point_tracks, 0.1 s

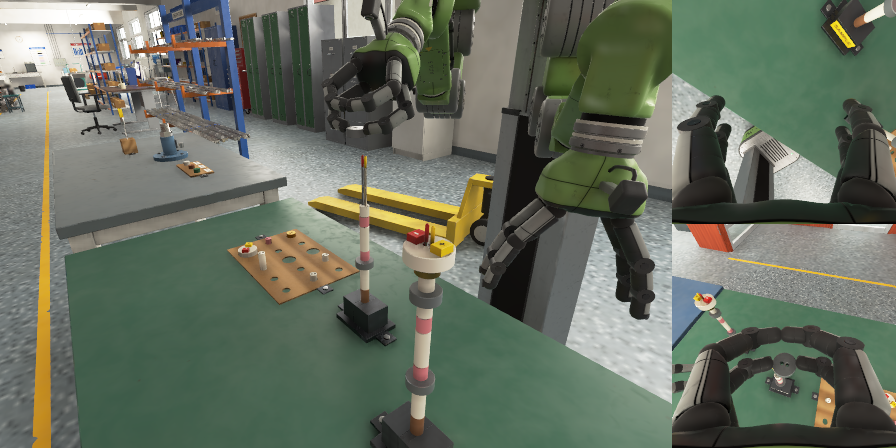R 15 -131 492, -48 79 -37, -80 -22 57, 0, tips 18 -9 130, 18 4 130, -18 20 130, -18 -20 130. L 250 68 432, -9 94 34, -96 -17 22, 126, tips 18 74 147, 18 -74 147, -18 -74 147, -18 74 147. Base. Camera 404, -4 -91 -41
0: (387.2, 61.3, 0.537)
1: (353.3, 121.5, 0.487)
2: (340.6, 120.4, 0.498)
3: (0.018, -0.009, 0.130)
4: (0.018, 0.004, 0.130)
5: (-0.018, 0.020, 0.130)
6: (-0.018, -0.020, 0.130)
10: (591.1, 179.7, 0.391)
11: (489.3, 270.5, 0.448)
12: (630.7, 297.7, 0.416)
13: (0.018, 0.074, 0.147)
14: (0.018, -0.074, 0.147)
15: (-0.018, -0.074, 0.147)
16: (-0.018, 0.074, 0.147)
base: (0.000, 0.000, 0.000)

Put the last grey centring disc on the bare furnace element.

0: (394.7, 70.0, 0.530)
1: (360.2, 131.8, 0.480)
2: (347.2, 130.4, 0.492)
3: (0.018, -0.007, 0.130)
4: (0.018, 0.002, 0.129)
5: (-0.018, 0.018, 0.129)
6: (-0.018, -0.018, 0.129)
10: (590.8, 179.6, 0.392)
11: (489.0, 270.4, 0.449)
12: (630.4, 297.5, 0.416)
